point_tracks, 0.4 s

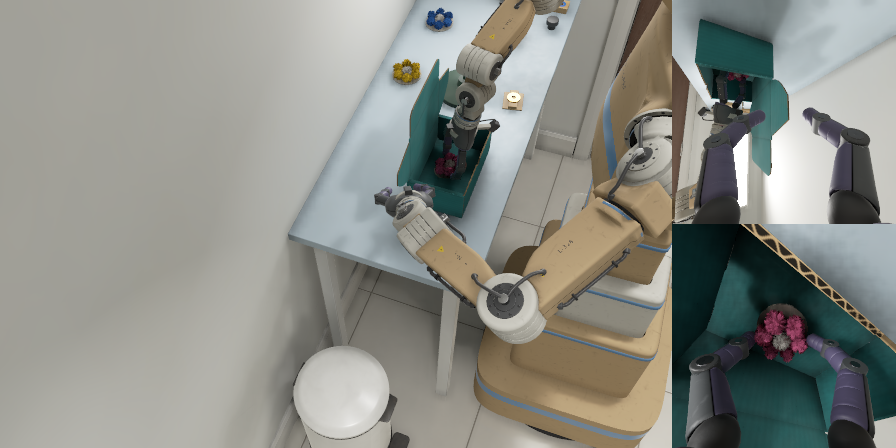R 276 -145 1732, -10 59 80, 15 81 -57, 59, tips 0 -40 146, 0 35 147. L 141 -71 1508, -2 -31 95, -99 12 2, 44, tips 0 30 146, 0 -30 146. Base. Camera 1394, -8 -56 -82
0: (461.6, 128.2, 1.636)
1: (445.5, 150.5, 1.755)
2: (453.4, 175.3, 1.710)
3: (0.000, -0.040, 0.146)
4: (0.000, 0.035, 0.147)
10: (408.6, 205.5, 1.394)
11: (387.0, 190.8, 1.508)
12: (417.1, 187.1, 1.507)
13: (0.000, 0.030, 0.146)
14: (0.000, -0.030, 0.146)
base: (0.000, 0.000, 0.000)

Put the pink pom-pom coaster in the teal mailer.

0: (461.6, 130.4, 1.641)
1: (446.0, 154.7, 1.756)
2: (452.5, 174.9, 1.719)
3: (0.000, -0.036, 0.146)
4: (0.000, 0.029, 0.145)
10: (408.6, 205.1, 1.396)
11: (386.8, 190.5, 1.510)
12: (417.2, 186.8, 1.509)
13: (0.000, 0.031, 0.147)
14: (0.000, -0.030, 0.147)
base: (0.000, 0.000, -0.001)
